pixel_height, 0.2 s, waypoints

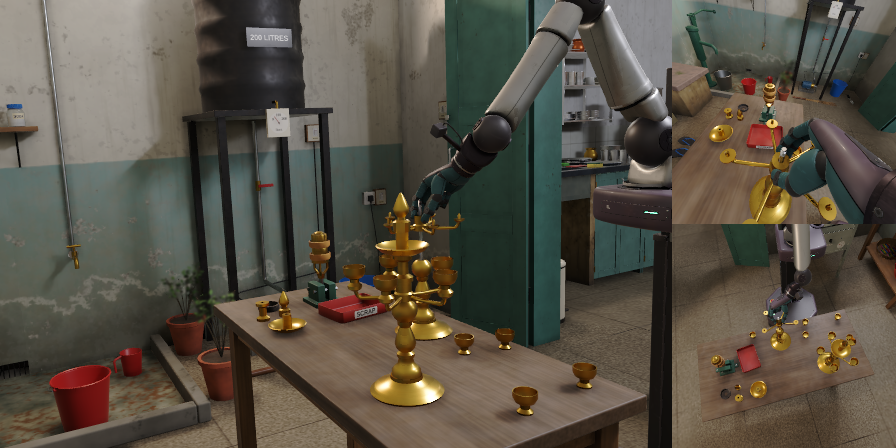R 181 194 1320, -45 89 -12, -29 -2 96, 23, tips 15 28 124, 23 65 125, 6 66 125, -10 43 56, -22 42 51. Base. Camera 462, -1 15 99, 100 5 0

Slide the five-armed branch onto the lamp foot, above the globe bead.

R421238215500500500485t502517495i500492498m501492497r500500500l501499500
